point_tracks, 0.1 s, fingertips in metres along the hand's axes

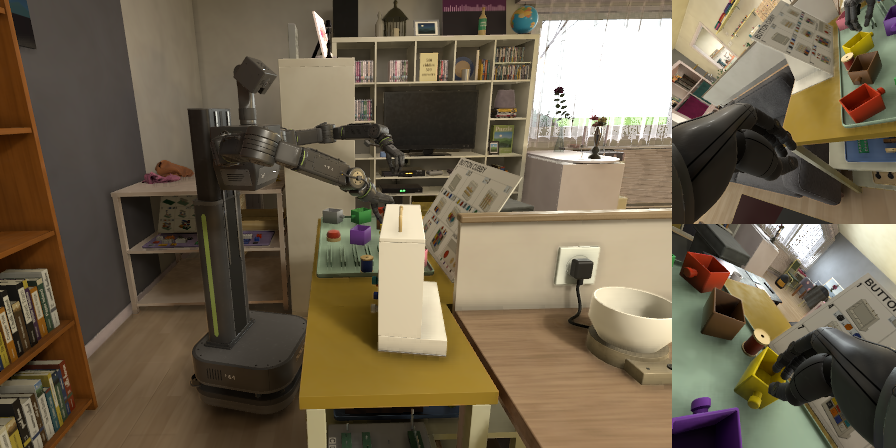R 162 -16 1305, 22 90 36, 86 -36 36, 11, tips 13 28 105, 20 51 105, 5 51 106, -8 33 55, -18 33 50. L 252 -225 1684, 10 98 16, -58 -8 81, 6, tips 12 -31 104, 20 -48 105, 5 -49 105, -8 -34 55, -18 -33 50. Base. Camera 1200, -2 -96 -27
0: (377.1, 184.2, 1.261)
1: (379.9, 219.9, 1.299)
2: (387.4, 216.6, 1.311)
3 thumb: (0.013, 0.028, 0.105)
4 index: (0.020, 0.051, 0.105)
5 middle: (0.005, 0.051, 0.106)
6 ring: (-0.008, 0.033, 0.055)
7 little: (-0.018, 0.033, 0.050)
10: (391.6, 142.1, 1.664)
11: (391.7, 170.6, 1.694)
12: (395.8, 170.4, 1.674)
13 thumb: (0.012, -0.031, 0.104)
14 index: (0.020, -0.048, 0.105)
15 middle: (0.005, -0.049, 0.105)
16 ring: (-0.008, -0.034, 0.055)
17 little: (-0.018, -0.033, 0.050)
base: (0.000, 0.000, 0.000)

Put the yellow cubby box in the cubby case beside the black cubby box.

0: (377.1, 184.3, 1.262)
1: (379.8, 219.9, 1.300)
2: (387.3, 216.7, 1.311)
4 index: (0.020, 0.050, 0.105)
5 middle: (0.005, 0.051, 0.105)
6 ring: (-0.008, 0.034, 0.055)
7 little: (-0.018, 0.033, 0.049)
10: (391.6, 142.1, 1.665)
11: (391.7, 170.6, 1.694)
12: (395.8, 170.4, 1.674)
13 thumb: (0.012, -0.030, 0.104)
